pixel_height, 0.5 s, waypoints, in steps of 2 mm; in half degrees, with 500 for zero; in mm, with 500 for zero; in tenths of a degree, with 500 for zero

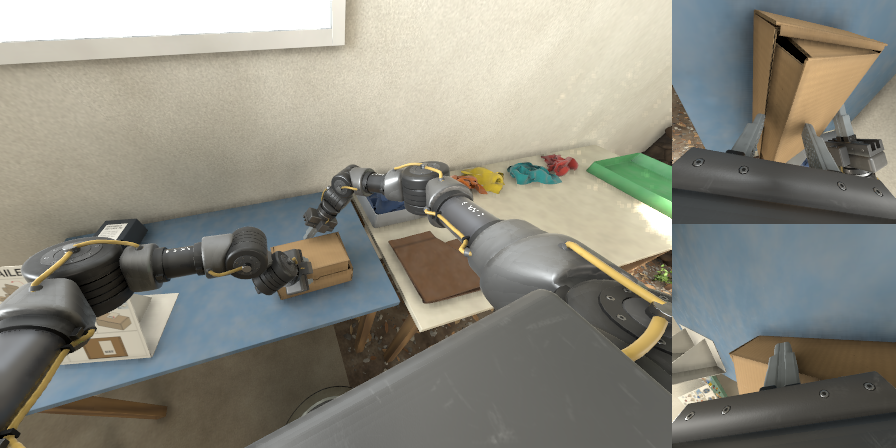R -107 646 525, -55 82 -16, 78 58 23, 0. L -90 602 358, 21 83 52, -24 -47 85, 53. Base. Camera 1519, 0 74 68, 100 0 0

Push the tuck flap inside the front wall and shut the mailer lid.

R306236437500500500500 L307279442493500498499 B500500500
